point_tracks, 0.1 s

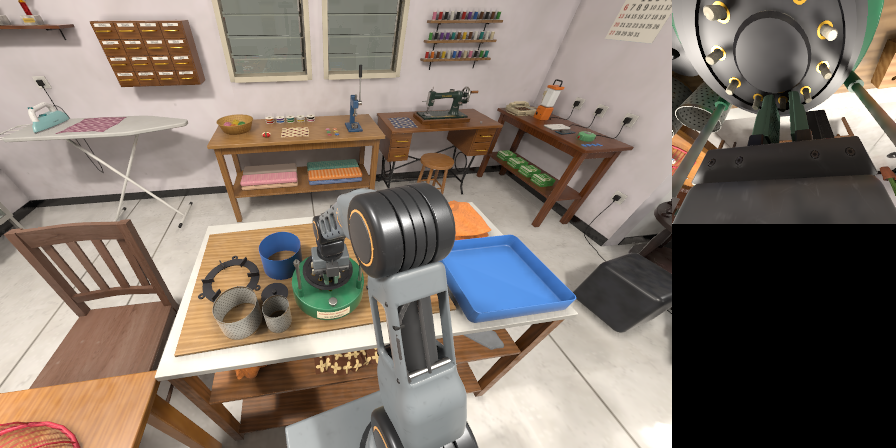R -16 152 751, 0 76 65, 98 -11 13, 16. Base. Camera 744, 0 -76 -64
0: (329.0, 246.3, 0.673)
1: (323.5, 276.2, 0.748)
2: (335.6, 274.5, 0.753)
base: (0.000, 0.000, 0.000)

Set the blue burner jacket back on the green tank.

0: (328.5, 242.2, 0.665)
1: (321.9, 273.0, 0.740)
2: (336.2, 271.0, 0.745)
